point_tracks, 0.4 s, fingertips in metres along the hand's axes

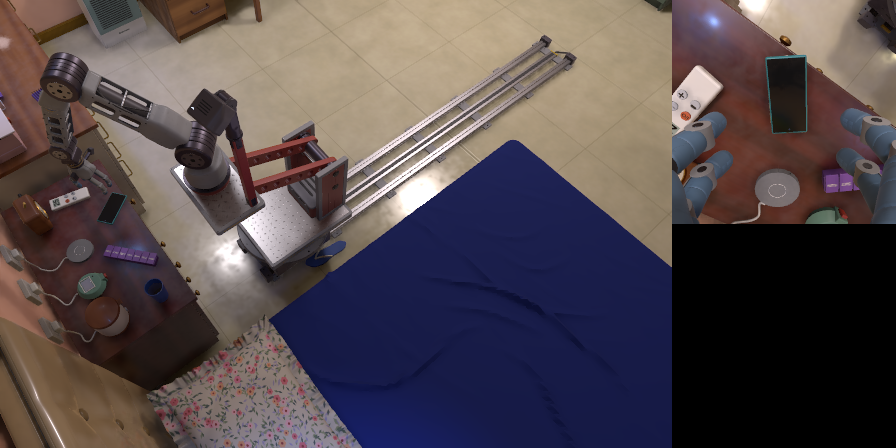R -957 -155 1918, -1 47 88, 96 24 -11, 92, tips 18 -54 147, 18 54 147, -18 54 147, -18 -54 147. Base. Camera 1819, 2 -47 -88
0: (79.3, 166.5, 1.812)
1: (80.3, 180.5, 1.925)
2: (106.0, 187.1, 1.912)
3 thumb: (0.018, -0.054, 0.147)
4 index: (0.018, 0.054, 0.147)
5 middle: (-0.018, 0.054, 0.147)
6 ring: (-0.018, -0.054, 0.147)
base: (0.000, 0.000, 0.000)

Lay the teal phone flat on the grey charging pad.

0: (83.9, 172.1, 1.846)
1: (84.7, 185.6, 1.958)
2: (110.0, 192.0, 1.945)
4 index: (0.018, 0.055, 0.147)
5 middle: (-0.018, 0.055, 0.147)
6 ring: (-0.018, -0.055, 0.147)
